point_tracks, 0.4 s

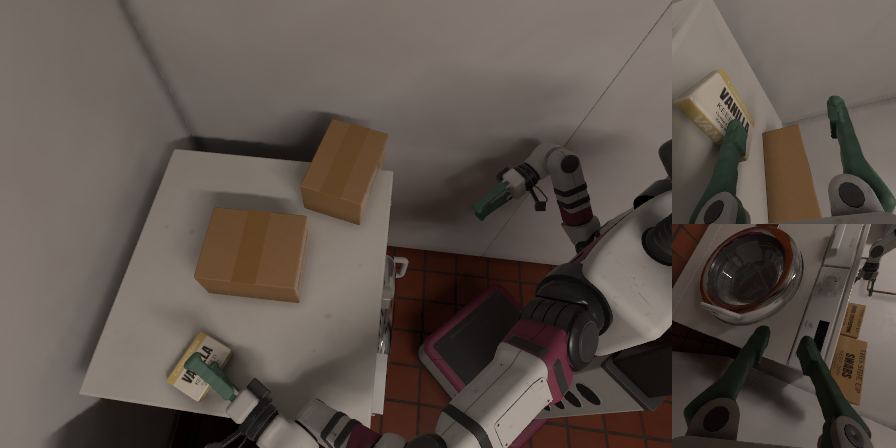R 374 -36 1061, -77 62 15, -43 -33 -84, 36. L -236 256 736, -78 -56 27, 0 -44 -90, 100. Camera 1700, -3 -46 -89
0: (518.6, 179.6, 1.043)
1: (481.3, 213.0, 1.084)
2: (478.3, 205.2, 1.038)
10: (251.7, 412.0, 0.703)
11: (192.8, 361.5, 0.682)
12: (212.1, 370.0, 0.790)

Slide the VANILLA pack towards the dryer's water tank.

0: (518.5, 179.6, 1.043)
1: (481.1, 213.0, 1.085)
2: (478.2, 205.2, 1.038)
10: (269.3, 427.9, 0.690)
11: (224.3, 363.0, 0.680)
12: (240.6, 371.7, 0.787)
